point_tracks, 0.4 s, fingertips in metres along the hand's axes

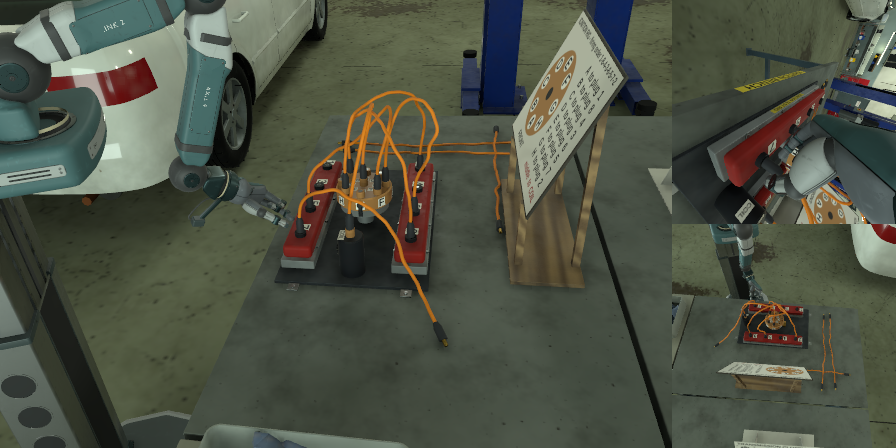R -110 -10 1321, 83 56 0, 21 -31 93, 16, tips 15 25 125, 16 69 125, 6 43 74. Base. Camera 1660, -7 -83 -55
0: (239.6, 187.7, 1.321)
1: (282.5, 220.9, 1.304)
2: (287.3, 215.9, 1.338)
3 thumb: (0.015, 0.025, 0.125)
4 index: (0.016, 0.069, 0.125)
5 middle: (0.006, 0.043, 0.074)
base: (0.000, 0.000, 0.000)

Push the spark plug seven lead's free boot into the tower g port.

0: (239.5, 195.1, 1.263)
1: (275.6, 237.8, 1.236)
2: (283.5, 232.8, 1.268)
